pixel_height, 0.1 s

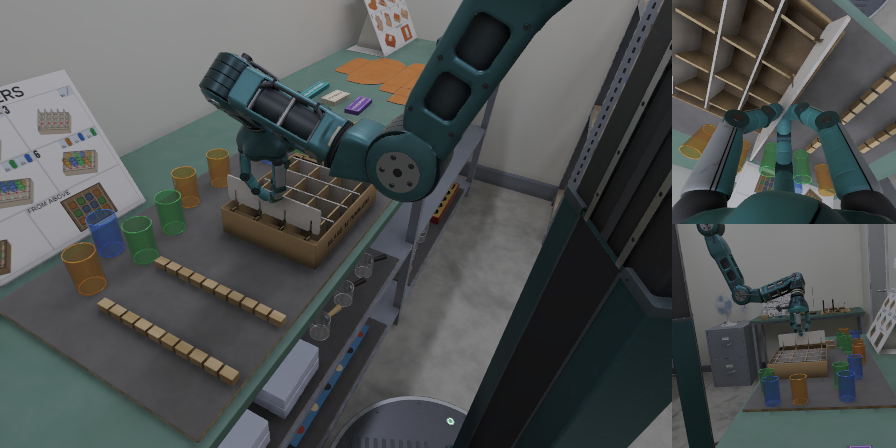R -98 438 657, 0 100 7, -48 6 -87, 0, tips 0 -11 153, 6 4 152, -6 4 152. Base. Camera 569, 3 61 79, 100 -5 0

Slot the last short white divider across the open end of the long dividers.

R269195124499500498499t500515492i485491490m516491490
